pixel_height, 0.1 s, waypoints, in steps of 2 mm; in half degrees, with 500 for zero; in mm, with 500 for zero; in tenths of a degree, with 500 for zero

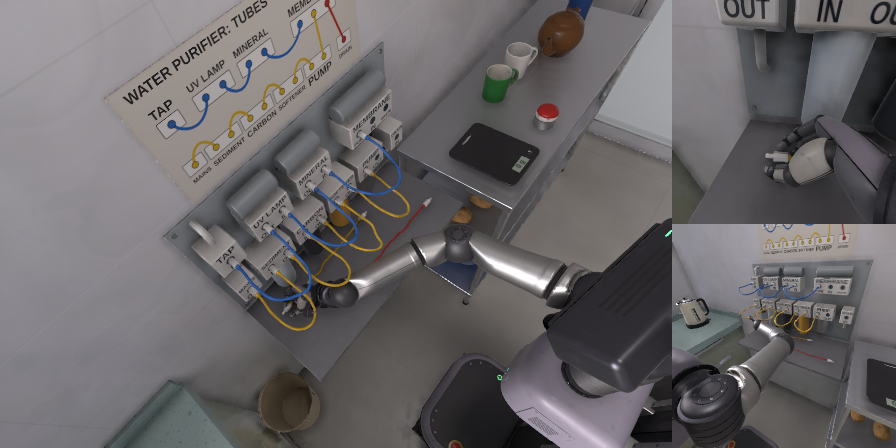R -270 955 323, -59 70 -39, -55 0 83, 12, tips 13 22 104, 13 57 105, 6 36 62, -8 34 56. Base. Camera 1786, -13 85 51, 99 15 0

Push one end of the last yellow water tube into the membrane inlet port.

R289305413500500500499t500500500i500500500m500500500r500500500 B500500500
